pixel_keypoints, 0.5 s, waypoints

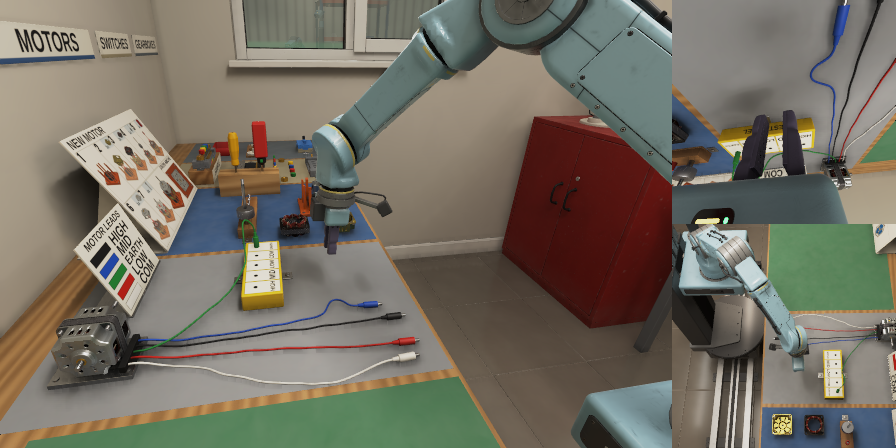R -9 43 684, -9 92 38, 26 39 -88, 18. Camera 1231, 1 -90 -44

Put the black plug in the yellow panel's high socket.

R509514354539582384546601378
